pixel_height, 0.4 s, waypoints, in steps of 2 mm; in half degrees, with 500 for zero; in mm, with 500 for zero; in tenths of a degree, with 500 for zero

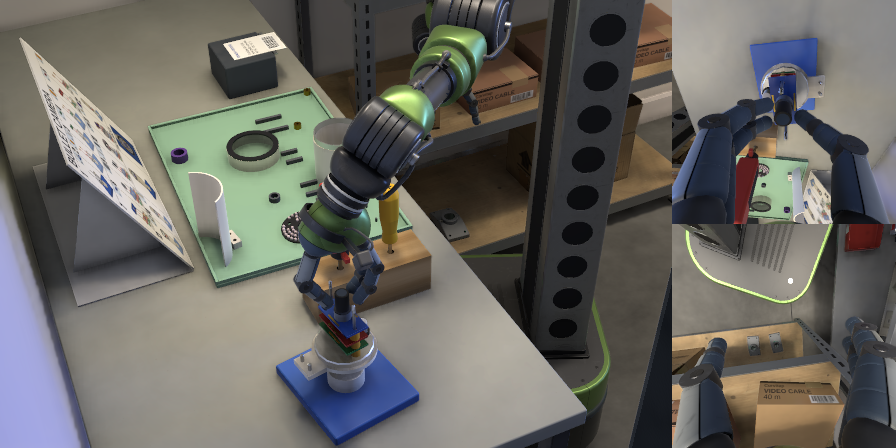R 210 1246 1881, -6 99 -15, -91 -12 -39, 126, tips 0 -75 146, 12 74 147, -12 74 147. L -31 860 909, 3 100 1, -92 3 -38, 23, tips 0 20 146, 12 -20 147, -12 -20 147. Base. Camera 1902, -3 63 77, 100 4 0

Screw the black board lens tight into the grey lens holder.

R448123328i500500500m500500500 L339293521500441501501t500499500i500500500m500500500 B500500500
